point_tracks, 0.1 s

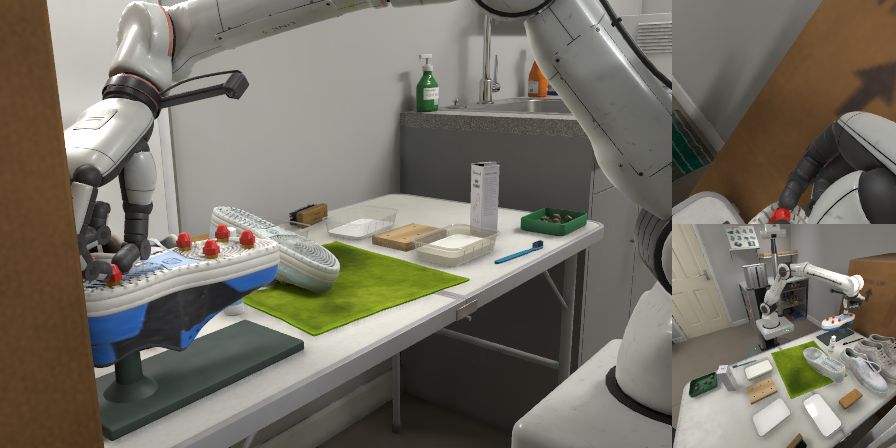R -236 58 683, 1 99 13, -34 13 -93, 3, tips 24 48 154, 26 82 156, 9 62 98, -14 58 87, -30 57 78. Base. Camera 1072, -3 -97 -24
0: (101.8, 162.6, 0.667)
1: (115.1, 276.2, 0.694)
2: (100.8, 280.7, 0.673)
3: (0.024, 0.048, 0.154)
4: (0.026, 0.082, 0.156)
5: (0.009, 0.062, 0.098)
6: (-0.014, 0.058, 0.087)
7: (-0.030, 0.057, 0.078)
base: (0.000, 0.000, 0.000)

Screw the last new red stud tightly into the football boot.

0: (107.5, 162.6, 0.667)
1: (117.5, 276.4, 0.693)
2: (100.4, 279.4, 0.677)
3: (0.025, 0.052, 0.153)
4: (0.027, 0.078, 0.155)
5: (0.009, 0.062, 0.097)
6: (-0.015, 0.059, 0.086)
